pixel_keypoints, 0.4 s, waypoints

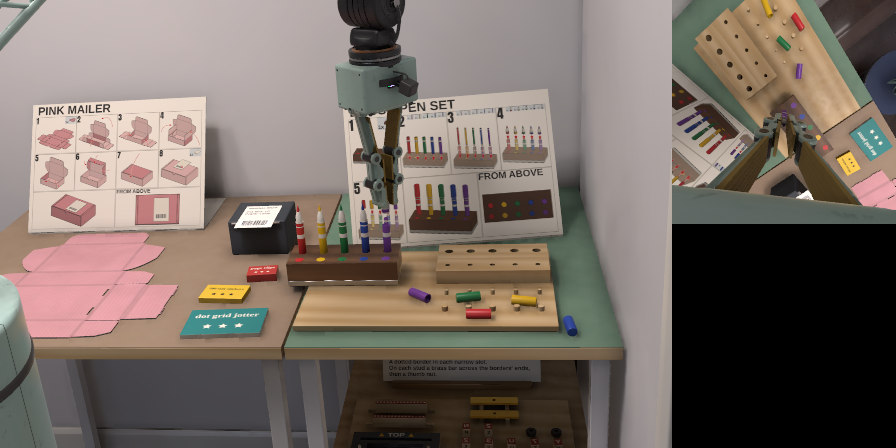R 87 -56 1617, 8 92 37, -80 28 -52, 10. Base. Camera 1519, -9 -92 -38

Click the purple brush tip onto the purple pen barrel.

R544365503553458501544462505 B500500500
